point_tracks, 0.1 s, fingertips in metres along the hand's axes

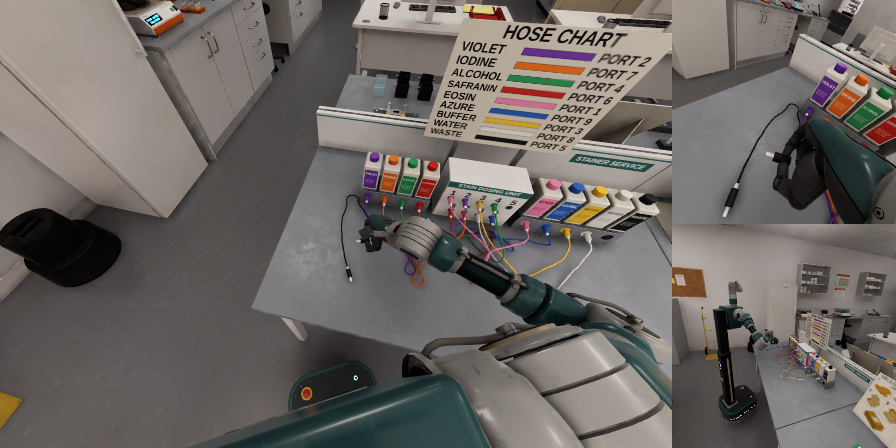R 86 51 692, -30 56 77, -7 -82 57, 2, tips 18 34 106, 18 57 107, 6 46 62, -10 43 56, -22 42 51. Base. Head -15 56. Camera 1515, 0 -56 -83
0: (383.8, 216.6, 0.599)
1: (365.4, 244.2, 0.686)
2: (364.3, 237.6, 0.698)
3 thumb: (0.018, 0.034, 0.106)
4 index: (0.018, 0.057, 0.107)
5 middle: (0.006, 0.046, 0.062)
6 ring: (-0.010, 0.043, 0.056)
7 little: (-0.022, 0.042, 0.051)
base: (0.000, 0.000, 0.000)
head: (-0.262, 0.978)

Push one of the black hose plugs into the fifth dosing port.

0: (383.9, 217.6, 0.592)
1: (365.0, 242.3, 0.685)
2: (366.0, 236.4, 0.696)
3 thumb: (0.020, 0.050, 0.097)
4 index: (0.022, 0.042, 0.098)
7 little: (-0.021, 0.042, 0.051)
